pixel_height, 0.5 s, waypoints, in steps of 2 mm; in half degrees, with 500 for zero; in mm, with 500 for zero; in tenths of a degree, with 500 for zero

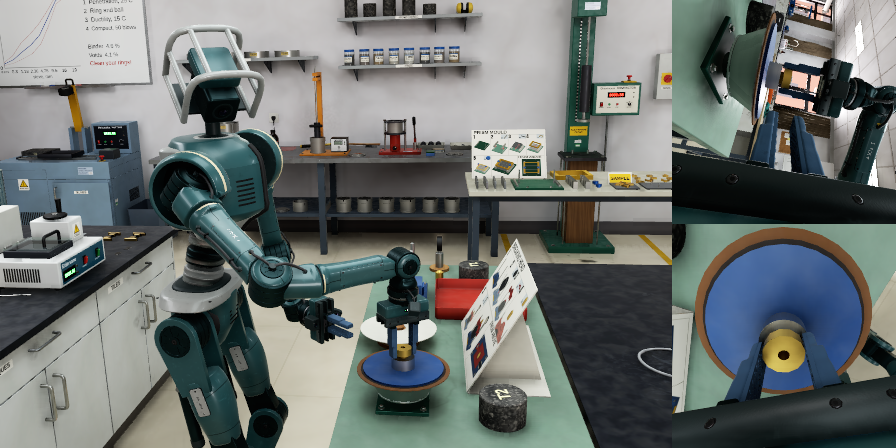R 132 672 1436, -1 100 1, -91 0 -42, 39. L 7 675 1568, 66 0 -75, 0 -100 0, 15. Base. Camera 1564, -1 25 97, 100 3 0

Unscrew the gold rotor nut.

R402349446501372499461 L346329444500501500500 B500500500
